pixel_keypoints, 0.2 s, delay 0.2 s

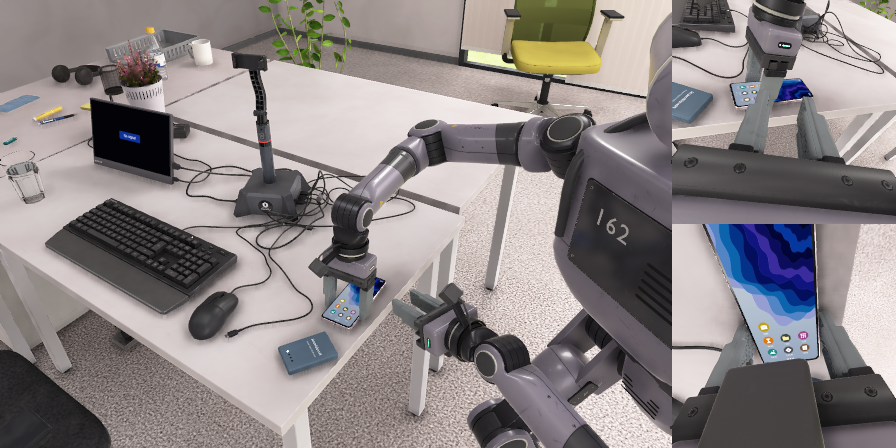R 22 162 1049, -3 87 49, 86 27 -44, 68. L 126 140 927, -54 -27 80, 82 -35 44, 30. Camera 752, -3 -82 -58

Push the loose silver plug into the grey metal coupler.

R514543498497602506522633496 L619660500
